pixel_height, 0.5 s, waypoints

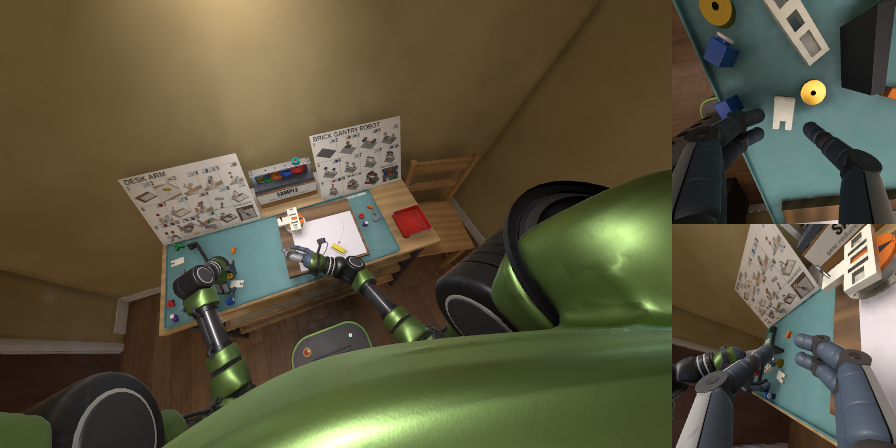R -167 748 317, -86 25 45, 45 79 42, 22, tips 0 -20 145, 12 19 146, -12 19 146. L -388 833 234, 0 100 -1, -3 1 100, 42, tips 0 30 146, 12 -29 146, -12 -29 146. Base. Camera 891, 0 87 50, 100 0 0

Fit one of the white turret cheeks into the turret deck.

R288250143500500500501t500500500i500500500m500500500 L233281043500500500494t500495499i500504500m500502500 B500500500
